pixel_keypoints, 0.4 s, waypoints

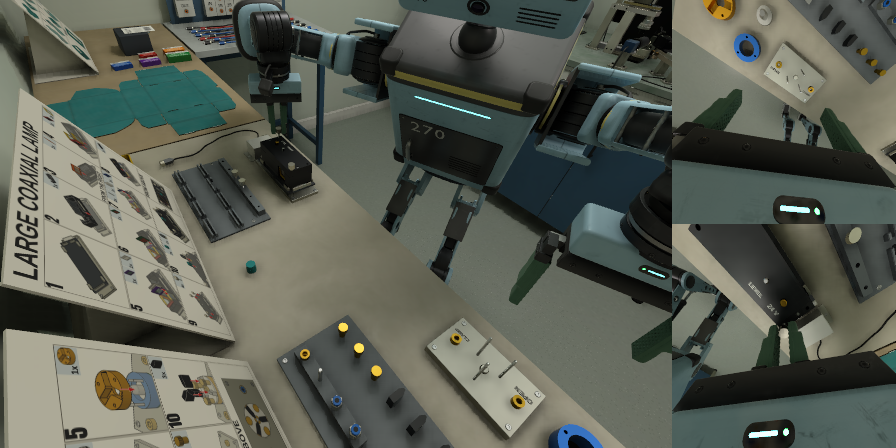R -140 -233 794, -6 70 71, -98 8 -16, 13. L 257 100 347, -5 71 70, -85 -40 34, 110. Base. Camera 1349, 6 -71 -70

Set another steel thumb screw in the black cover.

R438287511447361508438362511 L824525500 B500500500
